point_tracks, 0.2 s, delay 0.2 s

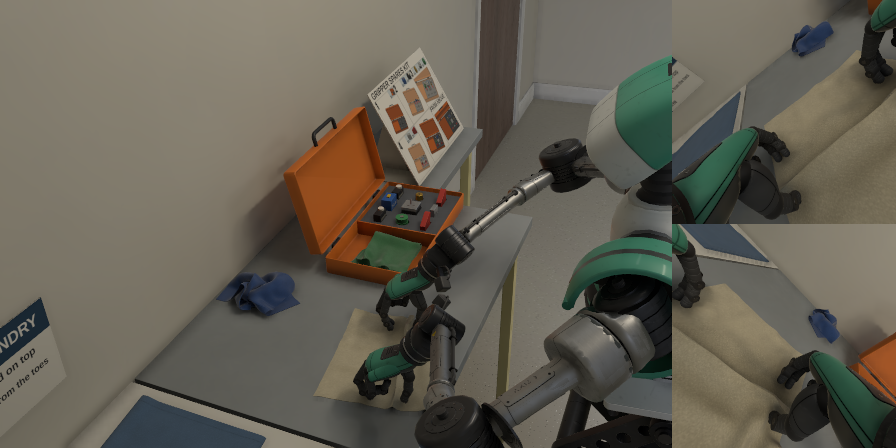R 143 212 1624, 6 86 51, -98 -4 17, 39, tips 14 20 124, 24 73 126, 6 73 125, -10 41 66, -21 39 59. L 98 322 1446, 6 85 52, 95 11 -28, 49, tips 15 -15 124, 24 -78 125, 6 -79 125, -10 -41 66, -21 -39 60. Base. Camera 1838, -6 -86 -51
0: (401.4, 276.3, 1.563)
1: (415.8, 323.3, 1.619)
2: (388.4, 321.6, 1.629)
3: (0.014, 0.020, 0.124)
4: (0.024, 0.073, 0.126)
5: (0.006, 0.073, 0.125)
6: (-0.010, 0.041, 0.066)
7: (-0.021, 0.039, 0.059)
10: (384.8, 343.9, 1.383)
11: (404.2, 395.5, 1.436)
12: (369.1, 389.4, 1.456)
13: (0.015, -0.015, 0.124)
14: (0.024, -0.078, 0.125)
15: (0.006, -0.079, 0.125)
16: (-0.010, -0.041, 0.066)
17: (-0.021, -0.039, 0.060)
base: (0.000, 0.000, 0.000)

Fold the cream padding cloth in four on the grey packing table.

0: (402.7, 277.6, 1.564)
1: (411.5, 324.2, 1.622)
2: (395.7, 323.2, 1.628)
3: (0.017, 0.039, 0.120)
4: (0.023, 0.063, 0.123)
5: (0.006, 0.064, 0.123)
6: (-0.010, 0.041, 0.063)
7: (-0.020, 0.039, 0.056)
10: (386.8, 345.5, 1.384)
11: (399.6, 395.9, 1.440)
12: (377.1, 392.0, 1.453)
13: (0.017, -0.035, 0.121)
14: (0.023, -0.068, 0.124)
15: (0.006, -0.069, 0.123)
16: (-0.010, -0.041, 0.063)
17: (-0.020, -0.039, 0.057)
